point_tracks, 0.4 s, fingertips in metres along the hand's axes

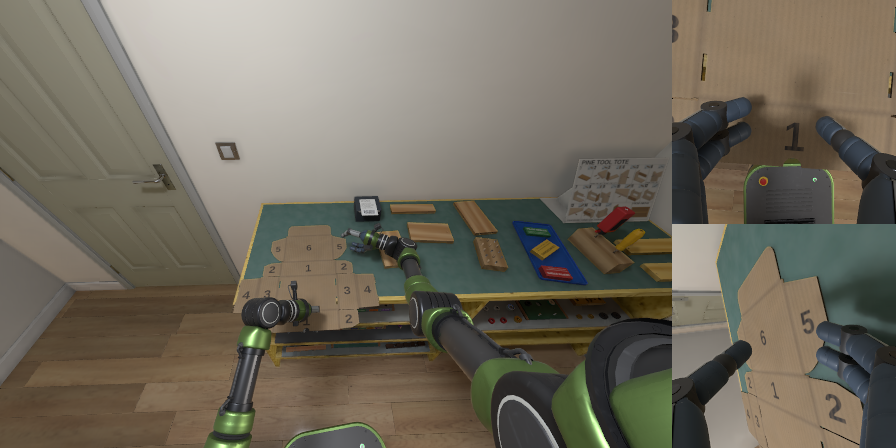R 55 71 1013, -70 9 71, 58 65 49, 54, tips 0 -36 145, 12 35 146, -12 35 146. L -119 290 817, -2 32 95, 100 -4 4, 54, tips 0 36 146, 12 -35 146, -12 -35 147. Base. Camera 840, 0 -70 -71
0: (371.2, 238.8, 0.928)
1: (343.1, 234.4, 0.995)
2: (353.0, 245.2, 1.031)
3 thumb: (0.000, -0.036, 0.145)
4 index: (0.012, 0.035, 0.146)
5 middle: (-0.012, 0.035, 0.146)
10: (294.9, 309.5, 0.703)
11: (310.7, 308.3, 0.818)
12: (288.6, 309.5, 0.815)
13 thumb: (0.000, 0.036, 0.146)
14 index: (0.012, -0.035, 0.146)
15 middle: (-0.012, -0.035, 0.147)
base: (0.000, 0.000, 0.000)

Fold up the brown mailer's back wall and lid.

0: (371.4, 238.9, 0.924)
1: (343.2, 234.4, 0.991)
2: (353.1, 245.3, 1.028)
5 middle: (-0.012, 0.036, 0.146)
10: (296.7, 313.0, 0.708)
11: (312.1, 311.2, 0.823)
12: (290.1, 312.4, 0.820)
13 thumb: (0.000, 0.036, 0.145)
